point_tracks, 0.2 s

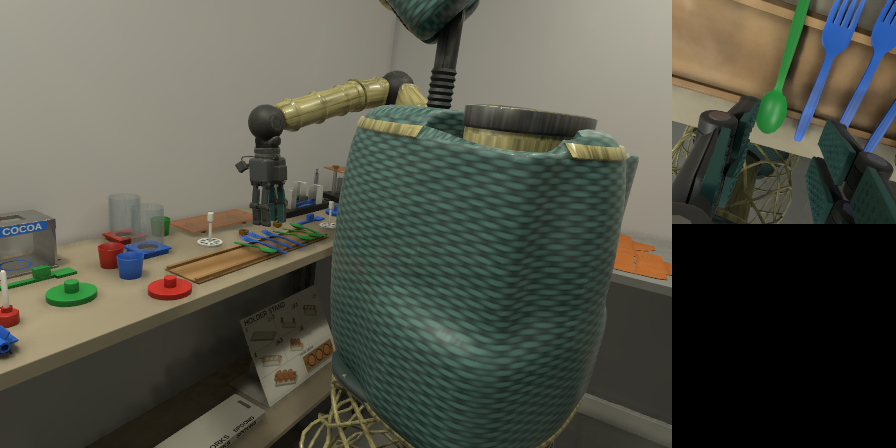R -168 -18 1130, 0 98 21, 54 -18 82, 46. Base. Camera 404, 10 -96 -26
0: (266.9, 168.0, 1.104)
1: (259.6, 218.0, 1.103)
2: (276.9, 213.6, 1.157)
base: (0.000, 0.000, 0.000)

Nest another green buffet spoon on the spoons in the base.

0: (265.1, 178.5, 1.098)
1: (257.5, 228.8, 1.095)
2: (275.0, 224.1, 1.150)
